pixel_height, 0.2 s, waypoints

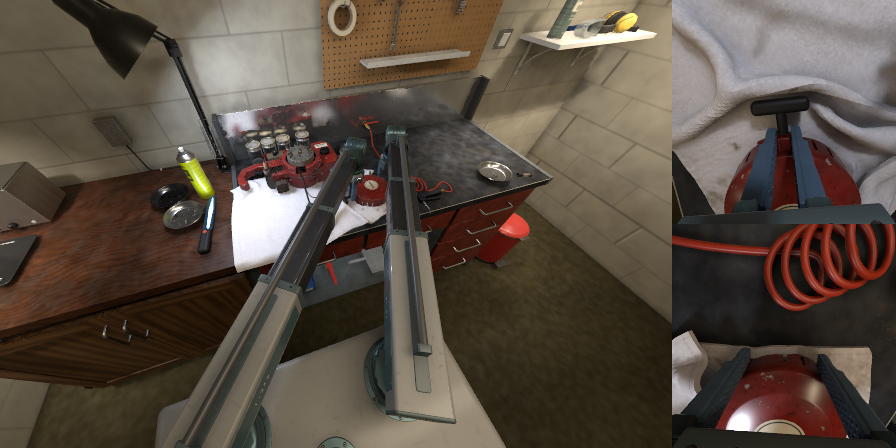R 224 696 809, 0 100 0, 51 0 -86, 80. L 68 696 726, -1 100 1, -41 -1 91, 16. Camera 726, 0 77 63, 100 0 0

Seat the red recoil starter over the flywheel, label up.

R383183030500501501499 L352195030500501500485
